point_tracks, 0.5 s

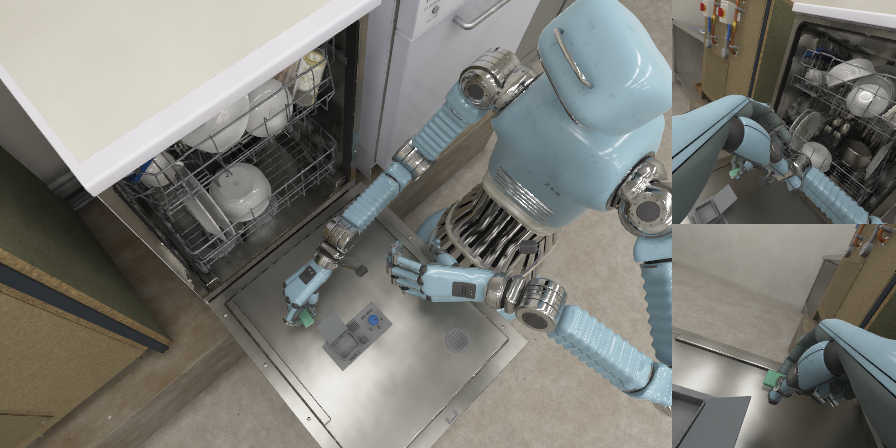R -79 236 1192, 15 65 75, -80 53 -29, 0, tips 18 70 128, 17 109 127, 7 65 82, -9 64 60, -22 62 53. L 163 46 919, -11 -52 85, 99 -12 6, 58, tips 16 -52 128, 25 -126 127, 6 -127 127, -11 -127 122, -27 -130 106. Camera 1805, 0 -40 -92
0: (294.0, 290.1, 1.103)
1: (307.5, 313.2, 1.195)
2: (301.1, 317.7, 1.189)
3: (0.018, 0.070, 0.128)
4: (0.017, 0.109, 0.127)
5: (0.007, 0.065, 0.082)
6: (-0.009, 0.064, 0.060)
7: (-0.022, 0.062, 0.053)
10: (435.7, 284.7, 0.818)
11: (437.0, 243.6, 0.921)
12: (398.3, 248.6, 0.917)
13: (0.016, -0.052, 0.128)
14: (0.025, -0.126, 0.127)
15: (0.006, -0.127, 0.127)
16: (-0.011, -0.127, 0.122)
17: (-0.027, -0.130, 0.106)

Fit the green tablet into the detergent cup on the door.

0: (344.3, 315.4, 1.089)
1: (344.1, 335.6, 1.187)
2: (338.6, 340.7, 1.177)
3: (0.016, 0.077, 0.127)
4: (0.018, 0.101, 0.125)
5: (0.008, 0.064, 0.077)
6: (-0.011, 0.065, 0.057)
7: (-0.021, 0.063, 0.051)
10: (435.9, 285.0, 0.817)
11: (437.1, 243.9, 0.921)
12: (398.4, 248.9, 0.917)
13: (0.017, -0.051, 0.128)
14: (0.024, -0.126, 0.127)
16: (-0.011, -0.127, 0.123)
17: (-0.027, -0.129, 0.106)
